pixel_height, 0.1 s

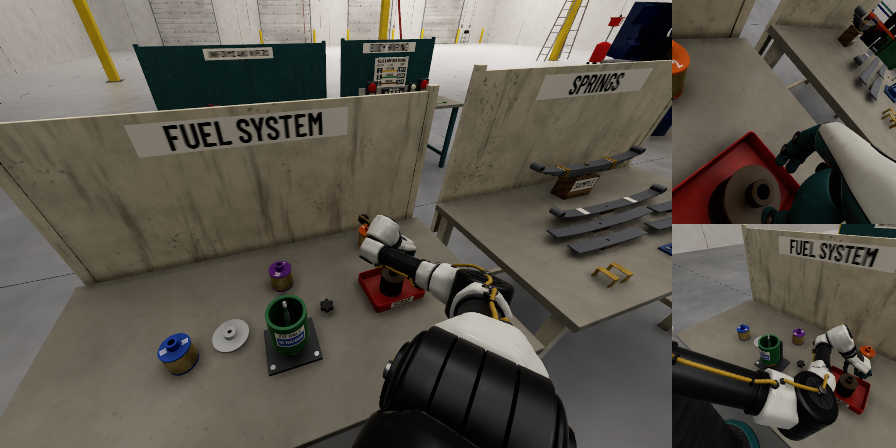R 205 653 657, 0 100 0, 79 -1 61, 45, tips 15 17 124, 23 76 126, 6 76 125, -10 40 66, -22 39 59. Base. Camera 806, 0 60 80, 100 0 0

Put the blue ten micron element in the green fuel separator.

R390260152500495500501t500500500i500500500m500501500r500500500l500500500 B500500500
